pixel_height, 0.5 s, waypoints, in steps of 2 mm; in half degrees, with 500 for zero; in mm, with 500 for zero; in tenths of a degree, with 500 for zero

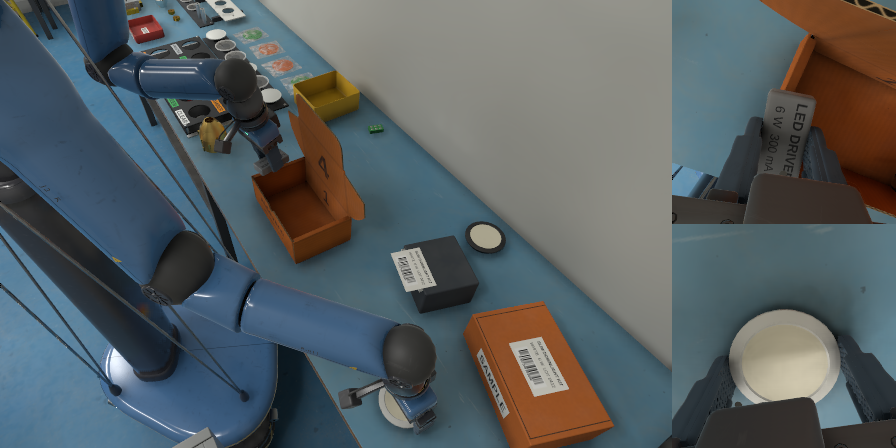R 118 759 240, 12 99 7, 49 0 -87, 87. L -145 661 730, 15 98 14, 68 0 -74, 36. Base. Camera 1578, 0 77 64, 100 0 0

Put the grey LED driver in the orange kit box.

R404399409500500500497 L282197417501526500497 B500500500
